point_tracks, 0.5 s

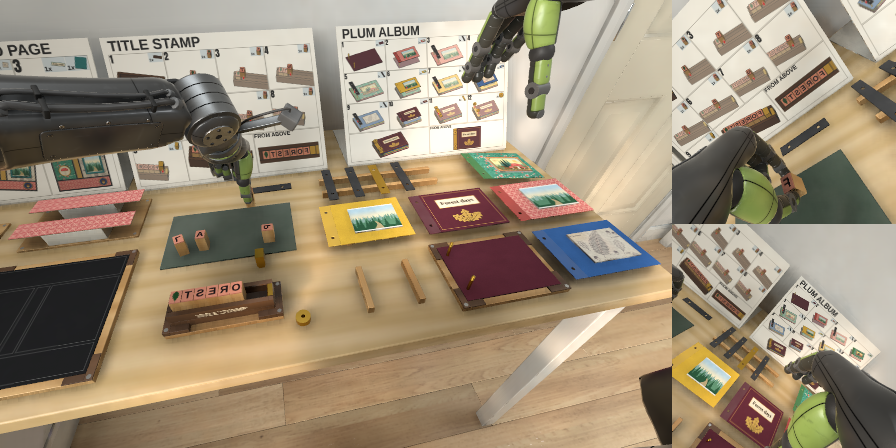R 199 -164 380, 0 73 68, -28 -65 70, 96, tips 15 -12 123, 21 106 124, 4 106 125, -13 107 122, -28 104 102. L -164 -60 579, 1 73 68, 25 66 -71, 6, tips 15 -31 124, 16 -60 125, 7 -44 66, -9 -40 59, -21 -40 53. Base. Camera 416, 0 -73 -68
0: (544.6, -42.5, 0.299)
1: (534.6, 105.8, 0.340)
2: (471.5, 72.1, 0.421)
3: (0.015, -0.012, 0.123)
4: (0.021, 0.106, 0.124)
5: (0.004, 0.106, 0.125)
6: (-0.013, 0.107, 0.122)
7: (-0.028, 0.104, 0.102)
10: (231.0, 129.3, 0.497)
11: (246.3, 194.5, 0.570)
12: (245.7, 186.2, 0.588)
13: (0.015, -0.031, 0.124)
14: (0.016, -0.060, 0.125)
15: (0.007, -0.044, 0.066)
16: (-0.009, -0.040, 0.059)
17: (-0.021, -0.040, 0.053)
base: (0.000, 0.000, 0.000)

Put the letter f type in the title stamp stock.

0: (544.8, -42.5, 0.299)
1: (534.8, 105.9, 0.340)
2: (471.7, 72.2, 0.421)
10: (226.5, 129.9, 0.444)
11: (243.6, 200.8, 0.518)
12: (243.4, 193.6, 0.532)
13: (0.017, -0.048, 0.118)
14: (0.018, -0.044, 0.119)
15: (0.007, -0.045, 0.062)
16: (-0.010, -0.042, 0.056)
17: (-0.021, -0.041, 0.051)
